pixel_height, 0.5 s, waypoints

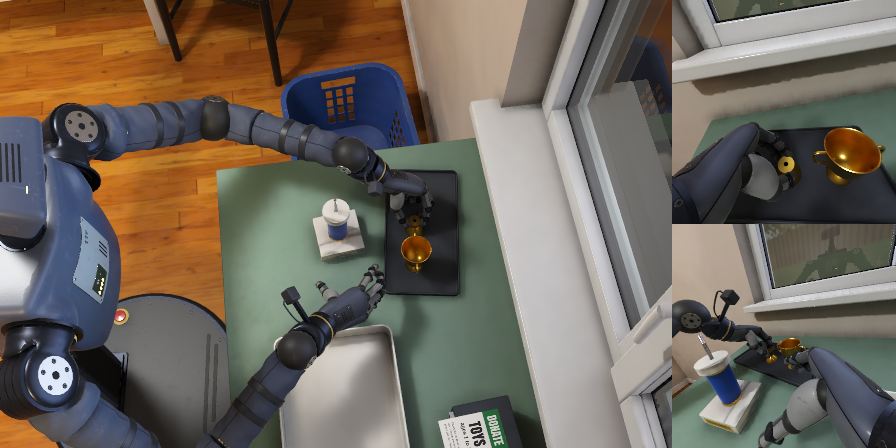R -43 1524 618, -3 63 77, 97 -18 18, 96, tips 15 -12 123, 21 106 124, 4 106 125, -13 107 122, -28 104 102. L 97 1569 766, 14 88 -45, -96 0 -29, 15, tips 15 -33 124, 24 -63 125, 6 -63 124, -10 -40 64, -21 -39 57. Base. Camera 1607, -4 90 44, 100 4 0

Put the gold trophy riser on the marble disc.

R347277083 L413214067500500500485t502482493i498512497m499510497r500500494l500500496
